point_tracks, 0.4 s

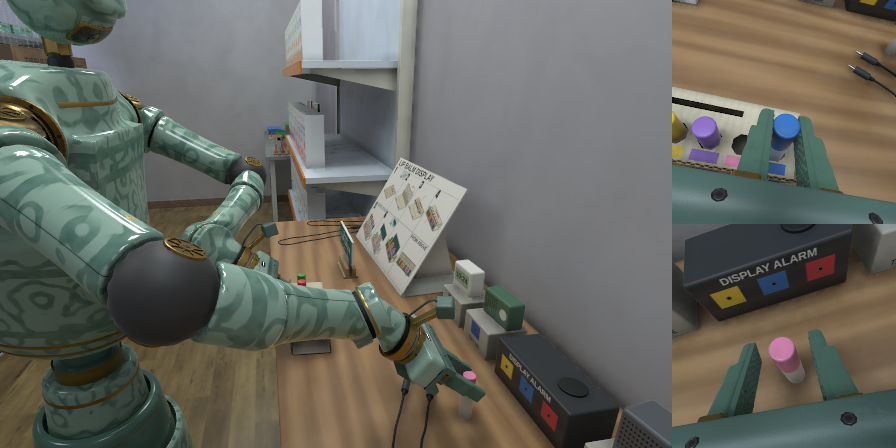R 204 241 626, 79 55 27, 8 35 -93, 42. L -63 150 781, 80 54 27, 9 33 -94, 19. Base. Camera 506, -1 -94 -33
0: (409.3, 343.0, 0.594)
1: (459.8, 365.8, 0.655)
2: (475.3, 394.0, 0.598)
10: (248.8, 269.4, 0.749)
11: (302.2, 306.5, 0.763)
12: (301.9, 296.3, 0.800)
base: (0.000, 0.000, 0.000)

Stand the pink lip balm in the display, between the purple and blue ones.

0: (410.5, 344.5, 0.594)
1: (464.0, 372.3, 0.644)
2: (473.2, 389.1, 0.610)
10: (249.8, 285.4, 0.760)
11: (302.5, 321.3, 0.775)
12: (302.3, 311.6, 0.808)
